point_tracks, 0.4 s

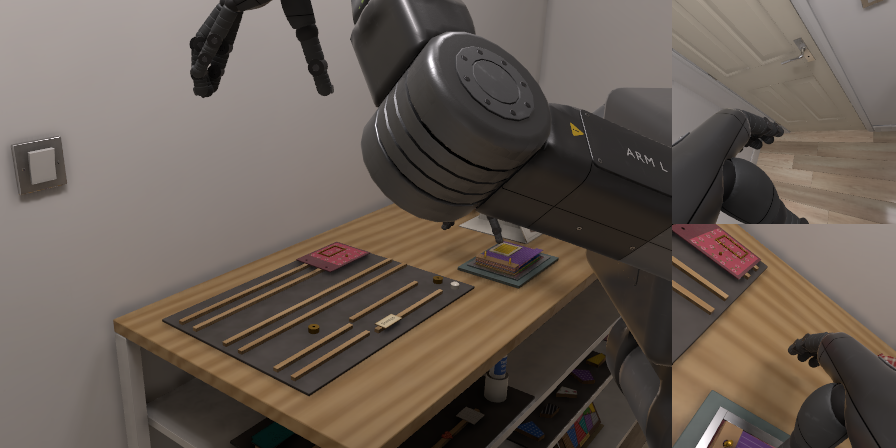R 308 21 1594, -6 95 31, -78 -23 58, 96, tips 15 -21 118, 21 114 120, 4 115 121, -12 114 117, -28 110 98. L -70 -143 710, 0 94 35, 100 3 -8, 96, tips 15 12 123, 21 -106 124, 4 -106 125, -13 -107 122, -28 -104 102. Base. Camera 646, 0 -94 -35
0: (476.8, 181.0, 1.557)
1: (493.9, 238.5, 1.560)
2: (448.2, 226.2, 1.628)
3: (0.015, -0.021, 0.118)
4: (0.021, 0.114, 0.120)
5: (0.004, 0.115, 0.121)
6: (-0.012, 0.114, 0.117)
7: (-0.028, 0.110, 0.098)
10: (261.2, -45.2, 0.668)
11: (322.4, 82.9, 0.705)
12: (209.0, 80.9, 0.715)
13: (0.015, 0.012, 0.123)
14: (0.021, -0.106, 0.124)
15: (0.004, -0.106, 0.125)
16: (-0.013, -0.107, 0.122)
17: (-0.028, -0.104, 0.102)
base: (0.000, 0.000, 0.000)

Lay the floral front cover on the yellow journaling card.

0: (430.0, 180.2, 1.553)
1: (447.5, 237.6, 1.559)
2: (403.9, 225.0, 1.627)
3: (0.016, -0.020, 0.119)
4: (0.022, 0.113, 0.120)
5: (0.004, 0.112, 0.122)
6: (-0.012, 0.114, 0.118)
7: (-0.029, 0.110, 0.098)
10: (260.9, -45.1, 0.668)
11: (322.0, 83.0, 0.705)
12: (208.7, 81.0, 0.715)
